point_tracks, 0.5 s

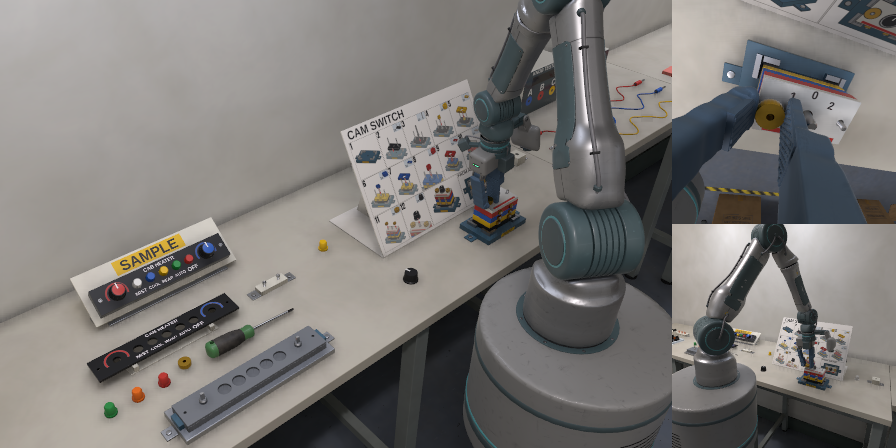R 361 -62 1543, 10 75 65, 75 -49 44, 23. Base. Camera 956, 0 -81 -59
0: (492.9, 154.2, 1.465)
1: (484.0, 200.8, 1.534)
2: (496.2, 192.1, 1.553)
base: (0.000, 0.000, 0.000)

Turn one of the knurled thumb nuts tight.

0: (493.6, 154.1, 1.465)
1: (487.0, 203.3, 1.527)
2: (484.9, 186.8, 1.569)
